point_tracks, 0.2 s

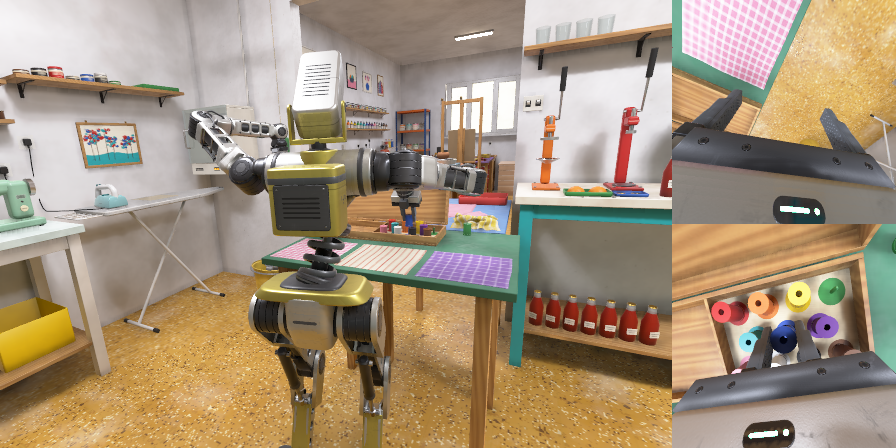R 302 -25 1407, 25 78 57, 88 6 -47, 30. L -213 -154 1371, 5 97 23, -97 -1 26, 110. Base. Camera 399, -5 -97 -23
0: (404.5, 192.6, 1.338)
1: (402.4, 216.6, 1.418)
2: (414.4, 217.2, 1.395)
10: (279.1, 154.2, 1.343)
11: (267.1, 184.9, 1.388)
12: (297.0, 184.3, 1.354)
base: (0.000, 0.000, 0.000)

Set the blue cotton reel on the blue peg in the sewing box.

0: (404.5, 193.2, 1.339)
1: (402.9, 217.1, 1.418)
2: (413.9, 217.8, 1.396)
10: (279.1, 154.1, 1.343)
11: (267.1, 184.9, 1.388)
12: (297.0, 184.2, 1.354)
